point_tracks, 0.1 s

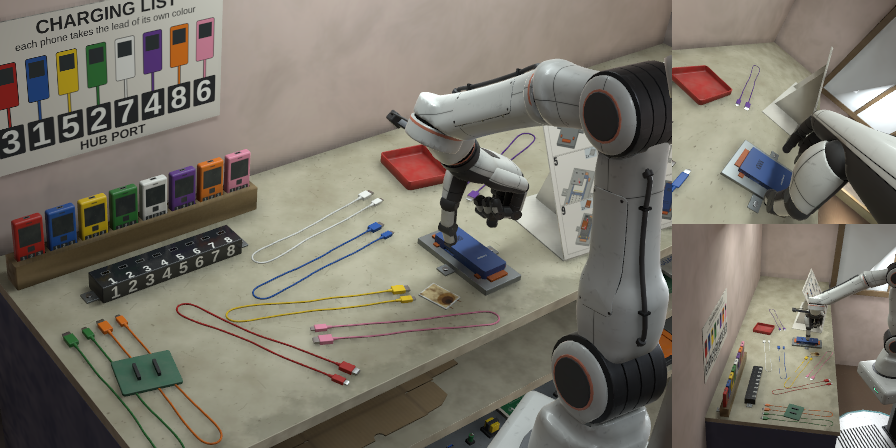R 232 5 1903, -6 81 58, 79 -31 52, 49, tips 21 19 176, 22 115 178, 8 62 106, -14 57 94, -30 56 85. Camera 1139, 8 -82 -57
0: (481.0, 166.4, 1.834)
1: (456.6, 232.2, 1.886)
2: (486.1, 219.4, 1.921)
3: (0.021, 0.019, 0.176)
4: (0.022, 0.115, 0.178)
5: (0.008, 0.062, 0.106)
6: (-0.014, 0.057, 0.094)
7: (-0.030, 0.056, 0.085)

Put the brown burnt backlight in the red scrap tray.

0: (481.0, 166.4, 1.834)
1: (459.8, 230.9, 1.889)
2: (483.1, 220.8, 1.917)
3: (0.022, 0.028, 0.161)
4: (0.023, 0.103, 0.160)
